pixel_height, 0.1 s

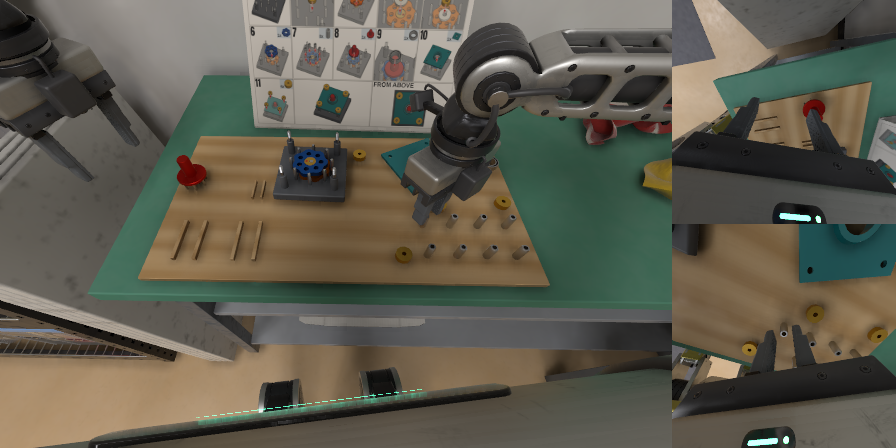R 141 340 254, 0 100 0, 82 0 57, 24. L -317 263 295, -1 100 0, 44 0 90, 67. Base. Head -6 56. Camera 390, 0 83 56, 100 0 0

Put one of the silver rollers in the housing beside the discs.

R426212045500500500500 L105152127500500500499 B500500500
